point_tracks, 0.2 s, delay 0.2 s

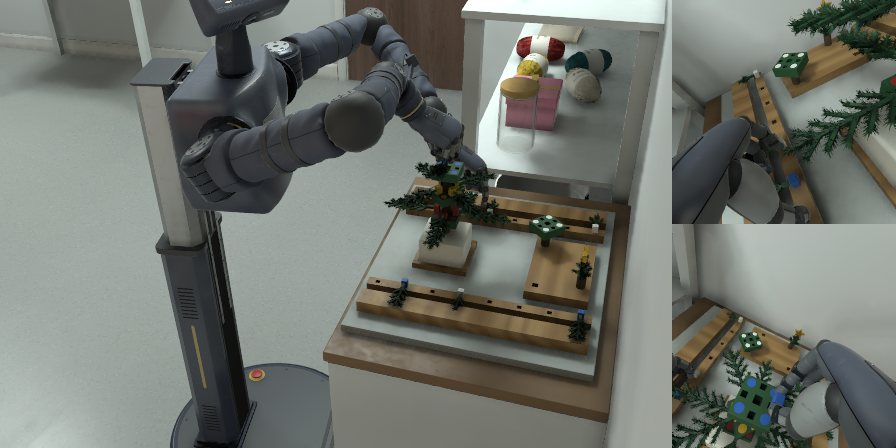R 227 -137 1627, 14 67 73, 93 17 -33, 2, tips 15 33 124, 16 56 126, 6 45 63, -10 42 56, -22 42 51. L 308 -59 1879, -5 94 33, -94 -15 31, 48, tips 15 -4 125, 15 -90 126, 7 -44 74, -10 -40 66, -21 -39 60. Base. Camera 1100, -5 -83 -56
0: (442.8, 111.4, 1.539)
1: (440.0, 155.6, 1.630)
2: (450.6, 157.1, 1.623)
3: (0.015, 0.033, 0.124)
4: (0.016, 0.056, 0.126)
5: (0.006, 0.045, 0.063)
6: (-0.010, 0.042, 0.056)
7: (-0.022, 0.042, 0.051)
10: (469.9, 148.8, 1.840)
11: (450.6, 196.0, 1.889)
12: (479.0, 200.1, 1.869)
13: (0.015, -0.004, 0.125)
14: (0.015, -0.090, 0.126)
15: (0.007, -0.044, 0.074)
16: (-0.010, -0.040, 0.066)
17: (-0.021, -0.039, 0.060)
base: (0.000, 0.000, 0.000)

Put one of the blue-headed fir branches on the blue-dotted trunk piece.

0: (443.4, 112.9, 1.539)
1: (441.1, 156.6, 1.631)
2: (450.6, 157.9, 1.624)
3: (0.016, 0.044, 0.121)
4: (0.018, 0.044, 0.121)
5: (0.006, 0.044, 0.063)
6: (-0.011, 0.042, 0.057)
10: (469.9, 148.8, 1.840)
11: (455.8, 196.8, 1.886)
12: (473.7, 199.4, 1.872)
13: (0.015, -0.021, 0.125)
14: (0.015, -0.070, 0.126)
15: (0.007, -0.043, 0.073)
